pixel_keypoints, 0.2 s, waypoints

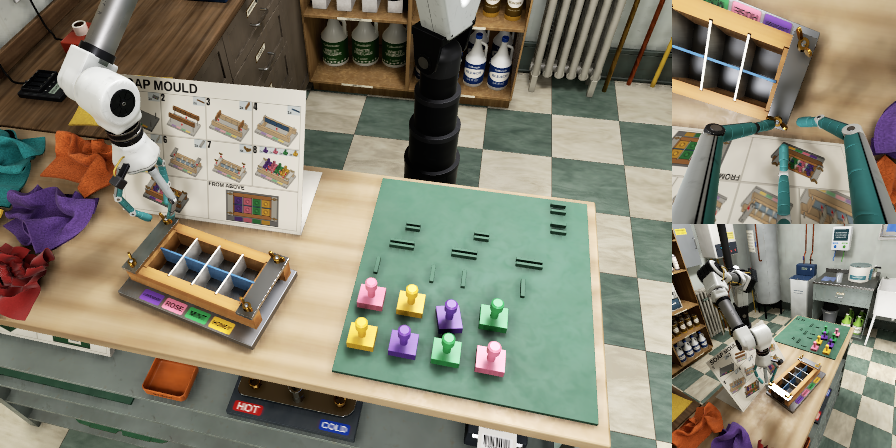R -357 -26 1138, 6 64 77, -80 -42 42, 40, tips 0 -22 199, 25 14 200, -25 14 200. Base. Camera 914, -6 -64 -76

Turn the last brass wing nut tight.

R294425496326497495304477497t500492501i500500500m499501500 B500500500
